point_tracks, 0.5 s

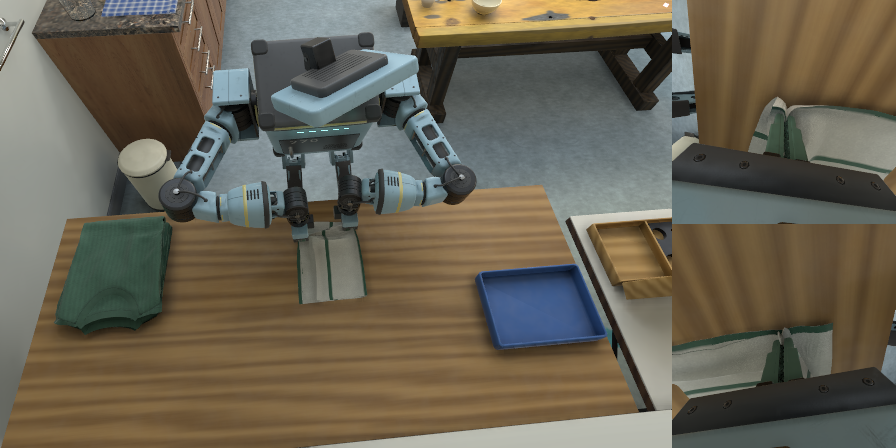R -112 43 1283, 1 49 87, -12 -86 49, 3. L 36 7 1301, -2 49 87, 11 87 -49, 3. Base. Camera 1172, 1 -49 -87
0: (297.5, 217.7, 1.179)
1: (301.3, 239.0, 1.277)
2: (300.8, 232.8, 1.289)
10: (347.5, 206.2, 1.196)
11: (346.1, 228.3, 1.295)
12: (345.3, 222.2, 1.307)
base: (0.000, 0.000, 0.000)

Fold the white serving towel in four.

0: (297.8, 216.9, 1.194)
1: (301.9, 243.0, 1.283)
2: (300.6, 228.4, 1.311)
10: (347.5, 206.3, 1.197)
11: (346.2, 228.6, 1.295)
12: (345.2, 221.9, 1.307)
